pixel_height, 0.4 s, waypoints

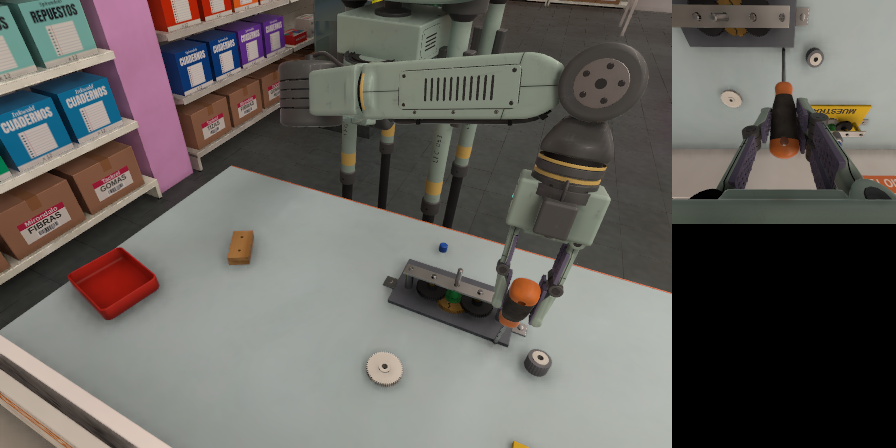R 220 367 313, -13 96 -25, 89 0 -45, 30. Base. Camera 520, 0 63 78, 100 0 0

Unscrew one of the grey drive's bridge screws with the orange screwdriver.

R524271156530500485470 B500500500
